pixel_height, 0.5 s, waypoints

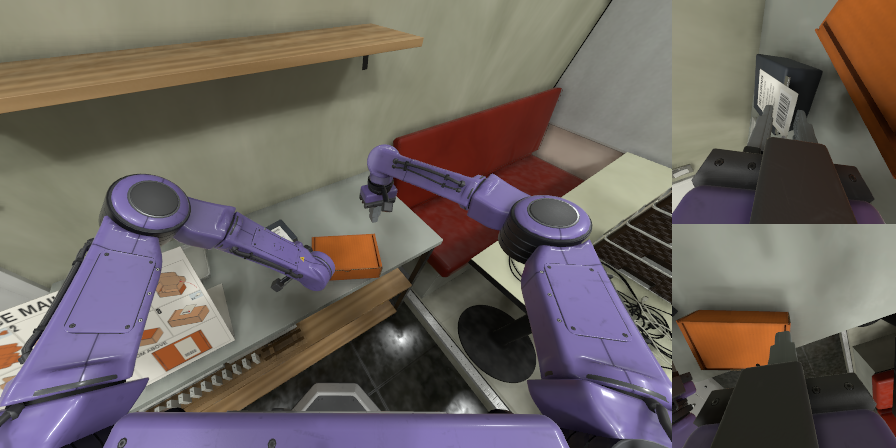R 121 534 486, 0 100 0, 96 0 27, 0. L -159 596 399, -53 55 65, 35 84 -42, 32. Base. Camera 681, 0 76 65, 100 0 0

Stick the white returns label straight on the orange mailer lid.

R373216146500499500501 L285249088500500499468 B500500501
